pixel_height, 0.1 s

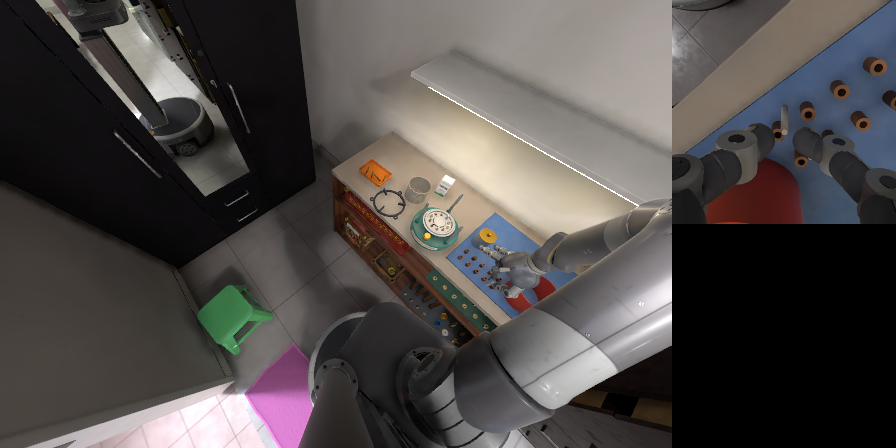R 584 821 214, 0 100 0, 3 0 100, 13, tips 0 -19 176, 30 125 157, 0 17 178, -30 125 157. Base. Camera 906, 0 88 48, 100 0 0

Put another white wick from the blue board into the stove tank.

R494280073500500500499t500500500i500500500m500500500r500500500 B500500500
